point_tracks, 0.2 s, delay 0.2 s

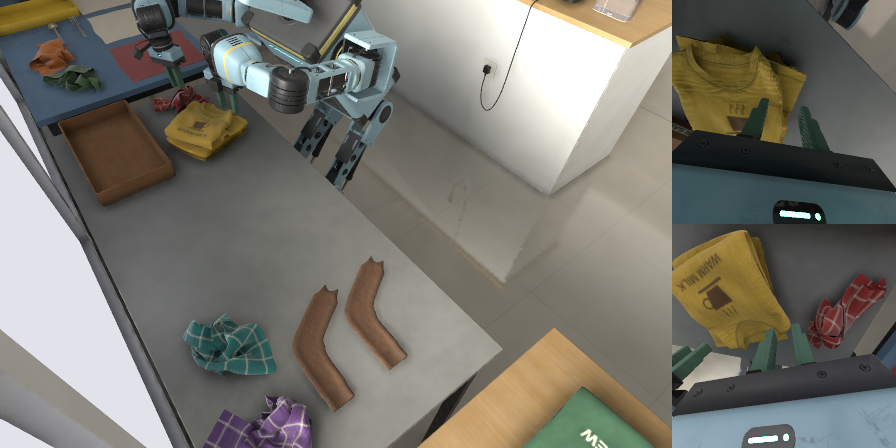R -520 -462 1451, 12 70 71, -83 -33 46, 22. L -343 -378 1415, -1 64 77, 86 40 -32, 42. Base. Camera 954, 0 -65 -76
0: (162.7, 46.7, 1.366)
1: (181.2, 83.6, 1.441)
2: (172.7, 81.3, 1.461)
10: (221.0, 71.1, 1.323)
11: (235.6, 108.1, 1.405)
12: (220.6, 102.0, 1.425)
base: (0.000, 0.000, 0.000)

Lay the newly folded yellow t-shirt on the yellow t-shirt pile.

0: (162.7, 46.6, 1.366)
1: (181.2, 83.6, 1.441)
2: (172.7, 81.3, 1.461)
10: (219.4, 75.5, 1.350)
11: (234.1, 111.6, 1.431)
12: (219.4, 105.8, 1.452)
